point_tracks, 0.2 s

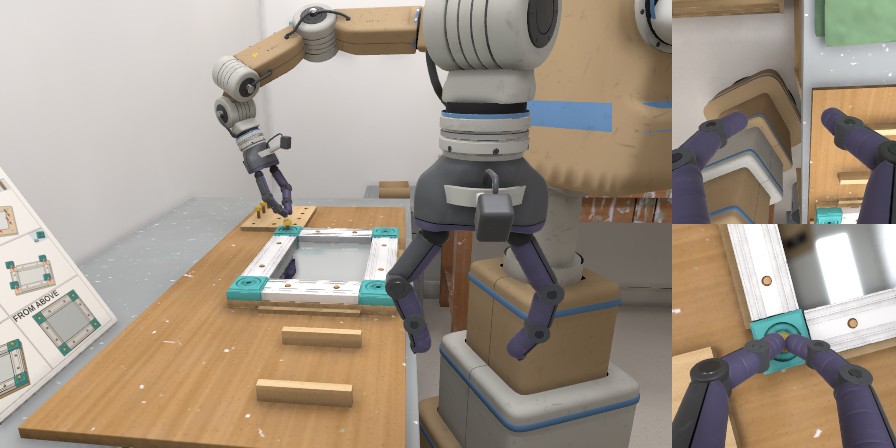R -110 -32 1023, 44 89 9, -42 29 -86, 0, tips 0 -8 146, 0 8 147. L 106 91 376, 3 95 31, -99 -2 14, 58, tips 0 38 146, 0 -37 146. Base. Camera 374, -3 -95 -30
0: (259.0, 157.9, 1.013)
1: (286.5, 207.0, 1.032)
2: (281.7, 209.5, 1.014)
3: (0.000, -0.008, 0.146)
4: (0.000, 0.008, 0.147)
10: (478.5, 190.7, 0.340)
11: (418.6, 334.9, 0.382)
12: (519.6, 340.0, 0.371)
13: (0.000, 0.038, 0.146)
14: (0.000, -0.037, 0.146)
base: (0.000, 0.000, 0.000)

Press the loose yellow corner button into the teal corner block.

0: (260.2, 156.5, 1.002)
1: (285.9, 206.5, 1.031)
2: (282.4, 209.0, 1.013)
3: (0.000, -0.002, 0.144)
4: (0.000, 0.000, 0.144)
10: (478.2, 190.8, 0.340)
11: (418.5, 335.0, 0.382)
12: (519.3, 340.1, 0.371)
13: (0.000, 0.037, 0.146)
